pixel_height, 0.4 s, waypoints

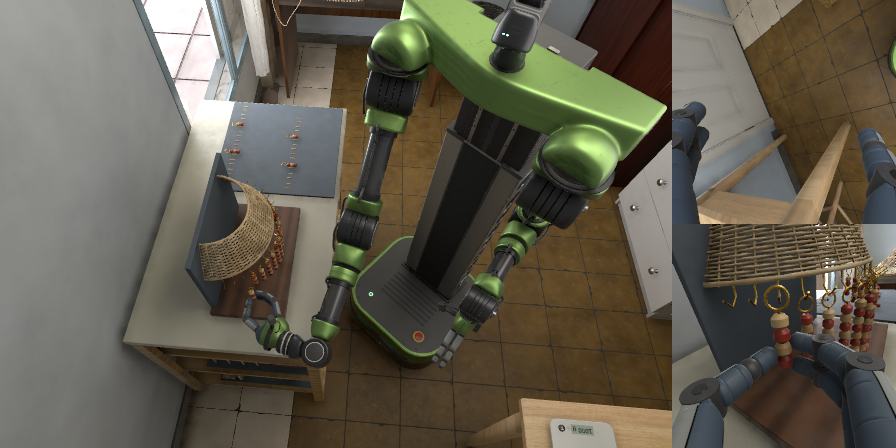R -223 1191 454, -52 10 85, 85 3 52, 10, tips 0 -14 144, 12 14 147, -12 13 146. L 328 1318 357, -32 85 -42, 51 53 68, 126, tips 0 75 145, 12 -74 147, -12 -74 146. Base. Camera 1340, 0 86 51, 100 0 0

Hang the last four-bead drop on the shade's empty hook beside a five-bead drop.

R250291143500500500490t500503500i500498499m500498500 L446346022 B500500500
